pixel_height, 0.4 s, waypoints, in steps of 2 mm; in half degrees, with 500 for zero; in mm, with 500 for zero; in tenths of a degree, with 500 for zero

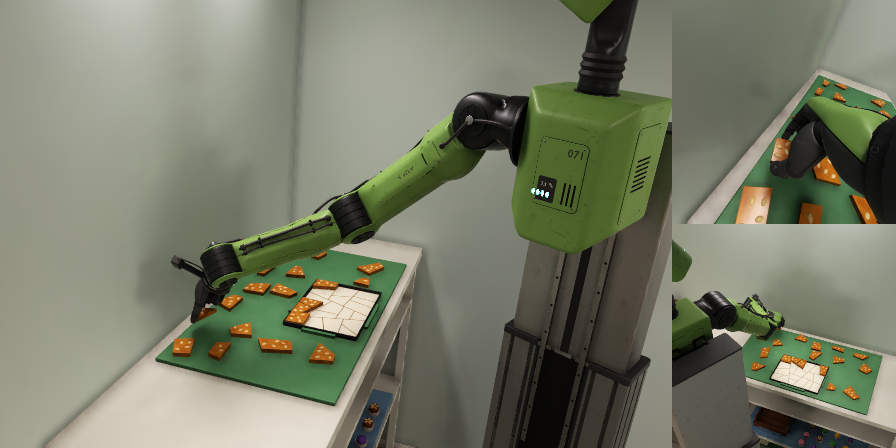R -251 702 1249, -35 93 10, 12 -6 99, 25, tips 15 18 124, 15 71 125, 6 43 69, -10 41 61. Base. Camera 1618, 3 36 93, 100 -7 0

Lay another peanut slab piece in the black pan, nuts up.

R198309458500500500485t501505499i500496499m500500500r500500500 B500500474
